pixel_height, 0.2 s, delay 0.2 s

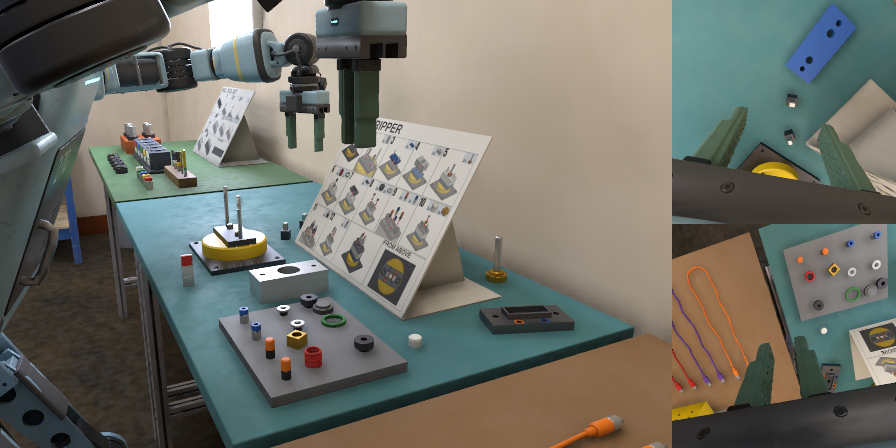R 22 75 587, 1 100 1, -38 -1 92, 22. L -72 192 1322, 0 100 0, 78 0 -62, 70. Base. Camera 381, 0 28 96, 100 1 0

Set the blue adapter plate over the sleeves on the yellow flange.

R357133306 L331171119500532499500 B500500500
